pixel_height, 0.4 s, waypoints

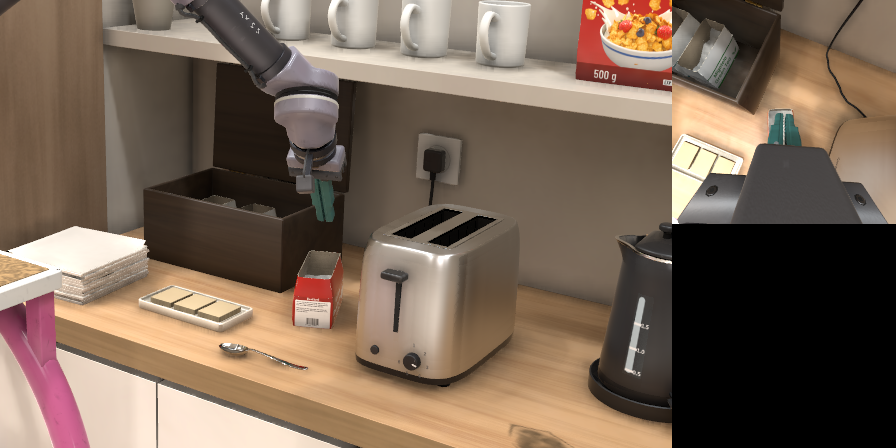R 3 474 1591, 14 84 52, 97 0 -25, 2. Camera 632, 1 30 96, 100 -4 0

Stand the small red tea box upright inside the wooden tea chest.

R318235131501489500548
